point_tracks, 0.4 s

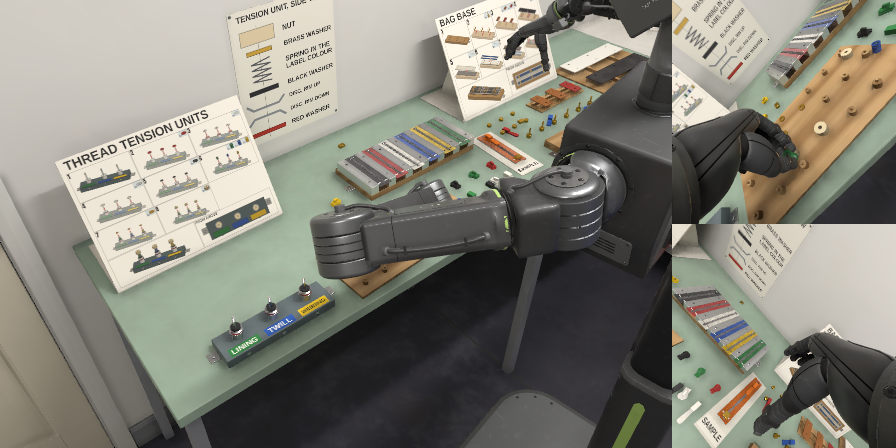R 446 -381 1395, 4 76 65, -72 -43 54, 81, tips 13 -10 103, 18 89 104, 3 90 105, -11 90 102, -24 88 86. L 149 36 1280, 4 76 65, 49 56 -67, 5, tips 13 -30 105, 20 -48 106, 5 -48 106, -8 -35 50, -18 -34 45. Base. Camera 933, -4 -76 -65
0: (535.0, 9.2, 1.317)
1: (545.6, 66.2, 1.368)
2: (507.0, 54.2, 1.422)
3: (0.013, -0.010, 0.103)
4: (0.018, 0.089, 0.104)
5: (0.003, 0.090, 0.105)
6: (-0.011, 0.090, 0.102)
7: (-0.024, 0.088, 0.086)
10: (406.9, 195.6, 1.201)
11: (408.0, 242.9, 1.271)
12: (401.4, 236.3, 1.288)
13: (0.013, -0.030, 0.105)
14: (0.020, -0.048, 0.106)
15: (0.005, -0.048, 0.106)
16: (-0.008, -0.035, 0.050)
17: (-0.018, -0.034, 0.045)
base: (0.000, 0.000, 0.000)

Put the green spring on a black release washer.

0: (534.9, 9.2, 1.316)
1: (545.5, 66.2, 1.367)
2: (506.9, 54.2, 1.422)
10: (361.6, 204.2, 1.144)
11: (365.3, 252.4, 1.216)
12: (359.5, 247.0, 1.228)
13: (0.014, -0.038, 0.103)
14: (0.019, -0.044, 0.104)
15: (0.005, -0.045, 0.104)
